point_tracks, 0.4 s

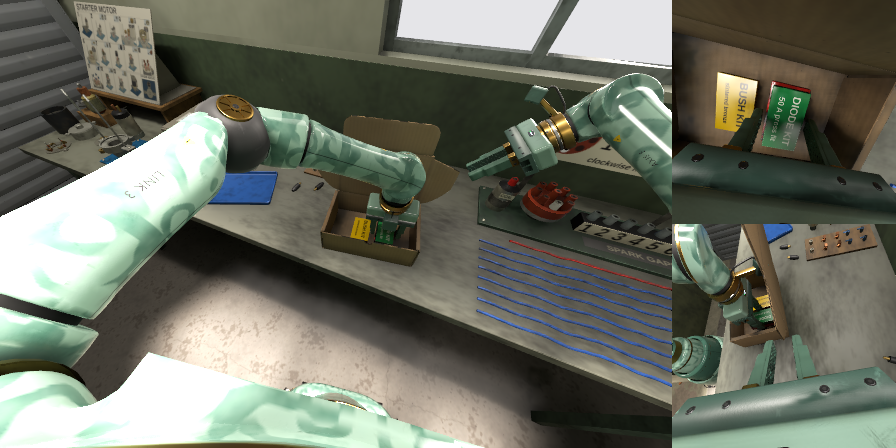R 307 -119 496, -69 33 64, 25 -72 64, 23. L 132 19 595, 4 53 85, 97 19 -16, 56. Base. Camera 510, 0 -62 -78
0: (543.4, 138.2, 0.419)
1: (475.2, 175.1, 0.482)
2: (472.2, 164.0, 0.510)
10: (392.9, 202.8, 0.494)
11: (399.3, 233.1, 0.589)
12: (370.5, 227.5, 0.601)
base: (0.000, 0.000, 0.000)

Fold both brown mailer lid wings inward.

0: (543.5, 138.3, 0.419)
1: (475.2, 175.2, 0.482)
2: (472.3, 164.0, 0.510)
10: (395.5, 193.5, 0.464)
11: (401.8, 227.0, 0.559)
12: (371.5, 221.3, 0.572)
